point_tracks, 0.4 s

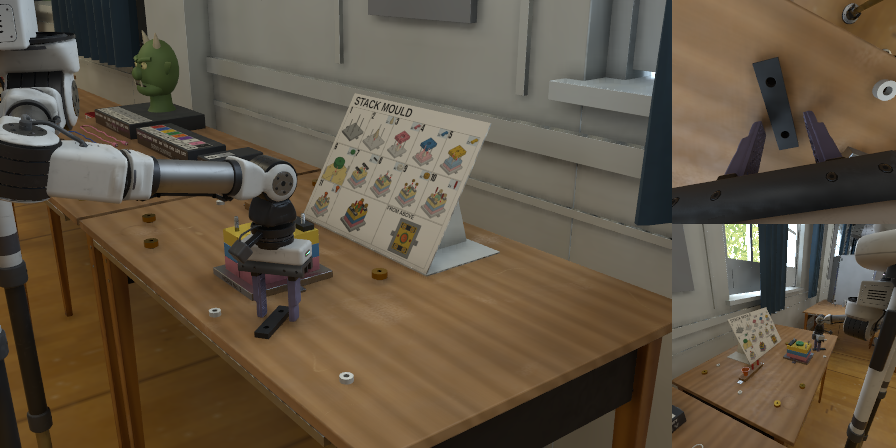R -95 141 1253, 3 94 33, -95 -8 32, 46. Base. Camera 564, -2 -94 -33
0: (273.0, 240.8, 1.213)
1: (295.6, 312.1, 1.242)
2: (258.5, 307.2, 1.263)
base: (0.000, 0.000, 0.000)

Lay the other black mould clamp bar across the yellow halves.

0: (273.2, 242.5, 1.215)
1: (284.4, 312.2, 1.250)
2: (269.9, 310.3, 1.258)
